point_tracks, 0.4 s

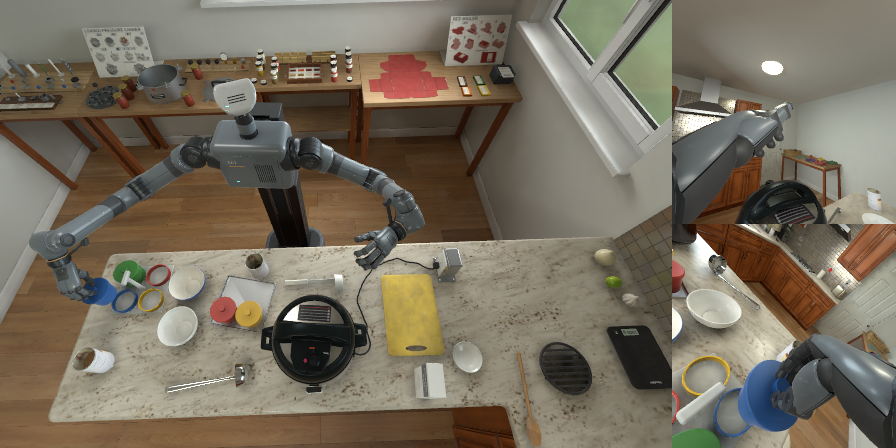R -901 239 1116, 2 51 86, 29 82 -49, 17, tips 17 29 123, 25 62 124, 6 62 125, -13 56 121. L 57 89 913, -86 45 22, 9 -30 95, 0, tips 67 -95 80, 27 -81 105, 6 -85 111, -16 -79 106. Base. Camera 1272, -1 -51 -86
0: (64.6, 276.1, 1.013)
1: (90.8, 283.2, 1.125)
2: (89.6, 292.5, 1.107)
3: (0.017, 0.029, 0.123)
4: (0.025, 0.062, 0.124)
5: (0.006, 0.062, 0.125)
6: (-0.013, 0.056, 0.121)
10: (389.9, 234.8, 0.886)
11: (354.0, 251.2, 0.923)
12: (353.8, 253.8, 0.904)
13: (0.067, -0.095, 0.080)
14: (0.027, -0.081, 0.105)
15: (0.006, -0.085, 0.111)
16: (-0.016, -0.079, 0.106)
base: (0.000, 0.000, 0.000)

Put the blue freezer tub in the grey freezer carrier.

0: (80.6, 280.2, 1.073)
1: (103.4, 289.1, 1.180)
2: (102.8, 294.4, 1.169)
3: (0.020, 0.047, 0.118)
4: (0.024, 0.050, 0.121)
5: (0.006, 0.056, 0.123)
10: (390.0, 234.7, 0.886)
11: (354.1, 251.1, 0.923)
12: (353.9, 253.7, 0.904)
14: (0.027, -0.081, 0.104)
15: (0.006, -0.085, 0.110)
16: (-0.016, -0.078, 0.106)
base: (0.000, 0.000, -0.001)
